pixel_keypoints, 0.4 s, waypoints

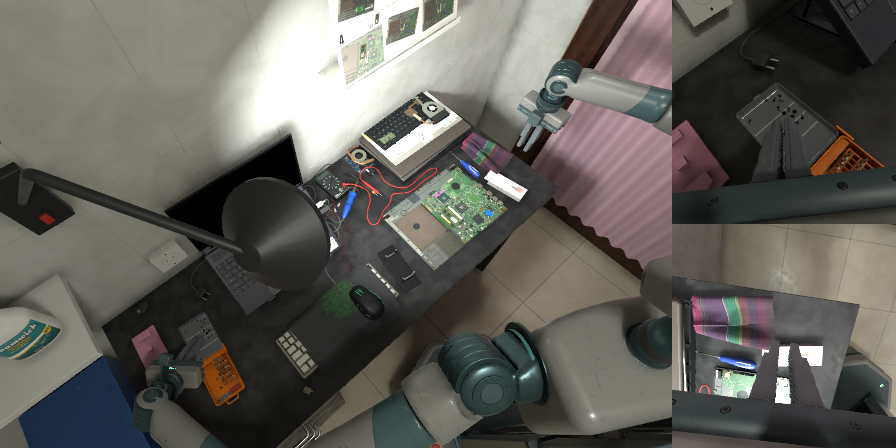R 589 -249 1214, 5 47 88, 64 66 -39, 13. L -390 332 1104, 7 -29 95, 100 1 -7, 4. Base. Camera 1131, -5 -47 -88

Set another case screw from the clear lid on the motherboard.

R702339500682375500691385500 L382702414406662422395660424 B500500500
